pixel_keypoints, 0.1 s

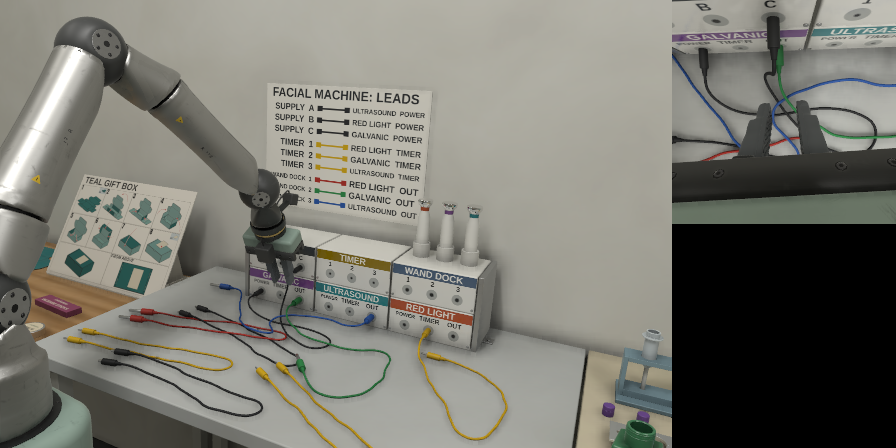R -113 111 1176, 14 79 60, 92 13 -38, 23. Base. Camera 509, 4 -97 -25

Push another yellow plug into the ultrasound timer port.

R432494454431562456451566460 B500500500
